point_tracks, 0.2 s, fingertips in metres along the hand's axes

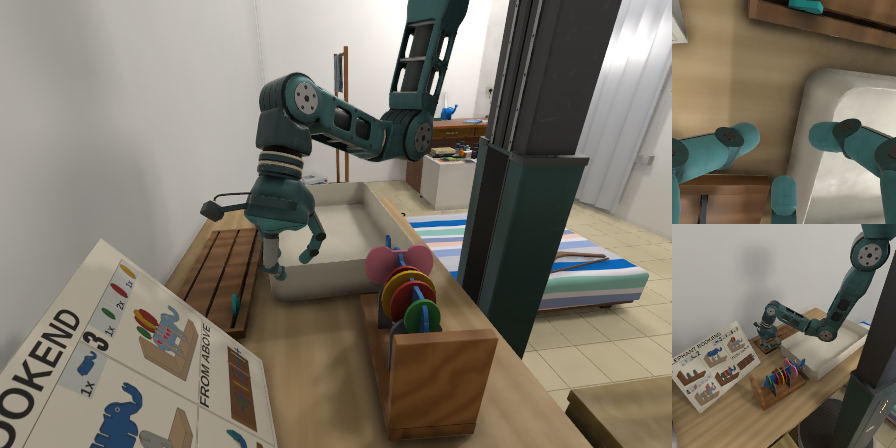R -81 59 503, -2 77 64, 21 -62 75, 40, tips 0 -28 152, 25 14 153, -24 14 152. Base. Camera 404, -2 -91 -42
0: (278.8, 199.2, 0.426)
1: (279.5, 271.9, 0.481)
2: (291.6, 246.2, 0.526)
3 thumb: (0.000, -0.028, 0.152)
4 index: (0.025, 0.014, 0.153)
5 middle: (-0.024, 0.014, 0.152)
base: (0.000, 0.000, 0.000)

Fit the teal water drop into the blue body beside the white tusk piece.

0: (247.9, 215.9, 0.430)
1: (250.8, 282.4, 0.492)
2: (266.8, 256.2, 0.533)
4 index: (0.024, 0.014, 0.153)
